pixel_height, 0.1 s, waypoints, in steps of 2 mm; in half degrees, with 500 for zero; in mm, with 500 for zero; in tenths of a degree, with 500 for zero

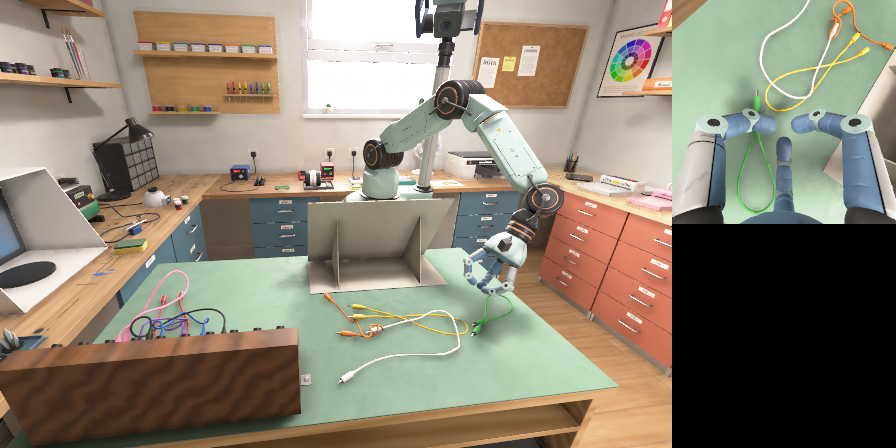R 351 420 625, -52 83 -18, -33 0 94, 20, tips 0 -18 133, 15 9 132, -16 9 132. Base. Camera 1339, 0 38 93, 100 -1 0

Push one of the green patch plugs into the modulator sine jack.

R489300441529445519501t500500500i500500500m500501500 B500500500
